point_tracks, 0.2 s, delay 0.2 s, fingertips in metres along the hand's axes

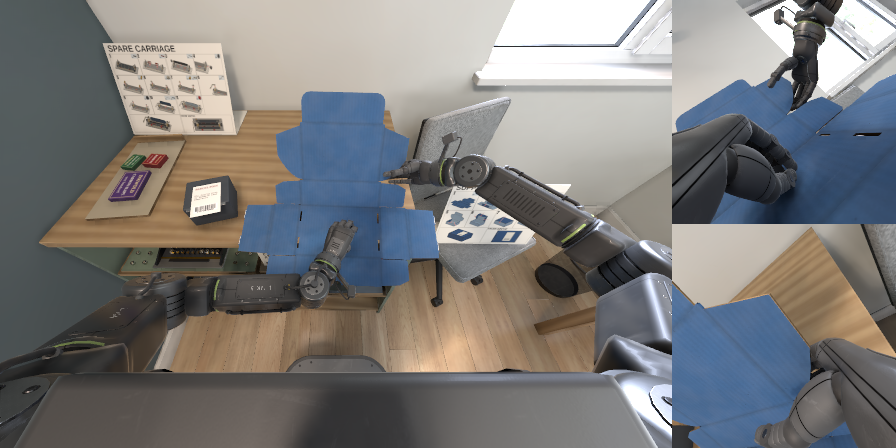R 135 -139 595, -97 12 20, 14 -39 91, 49, tips 12 9 105, 17 71 105, 4 71 106, -10 72 102, -23 72 92. L 45 26 623, 33 -20 92, -27 92 29, 0, tips 14 -40 102, 18 -49 106, 4 -49 105, -10 -49 102, -23 -51 92. Base. Head 0 54. Camera 1339, 0 -58 -81
0: (433.7, 162.8, 0.571)
1: (386.8, 173.2, 0.563)
2: (385.0, 168.7, 0.626)
3 thumb: (0.012, 0.009, 0.105)
4 index: (0.017, 0.071, 0.105)
5 middle: (0.004, 0.071, 0.106)
6 ring: (-0.010, 0.072, 0.102)
7 little: (-0.023, 0.072, 0.092)
10: (337.5, 244.7, 0.513)
11: (350.2, 235.6, 0.626)
12: (352.3, 229.1, 0.621)
13 thumb: (0.014, -0.040, 0.102)
14 index: (0.018, -0.049, 0.106)
15 middle: (0.004, -0.049, 0.105)
16 ring: (-0.010, -0.049, 0.102)
17 little: (-0.023, -0.051, 0.092)
base: (0.000, 0.000, 0.000)
head: (-0.001, 0.950)

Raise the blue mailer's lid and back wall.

0: (438.7, 170.5, 0.541)
1: (391.7, 190.2, 0.537)
2: (386.5, 176.6, 0.587)
3 thumb: (0.012, 0.010, 0.105)
4 index: (0.017, 0.067, 0.105)
5 middle: (0.003, 0.069, 0.105)
6 ring: (-0.011, 0.069, 0.102)
10: (337.9, 245.1, 0.519)
11: (348.6, 241.2, 0.638)
12: (353.9, 224.7, 0.623)
13 thumb: (0.012, -0.004, 0.106)
14 index: (0.018, -0.048, 0.105)
15 middle: (0.004, -0.049, 0.106)
17 little: (-0.023, -0.050, 0.092)
head: (-0.001, 0.949)
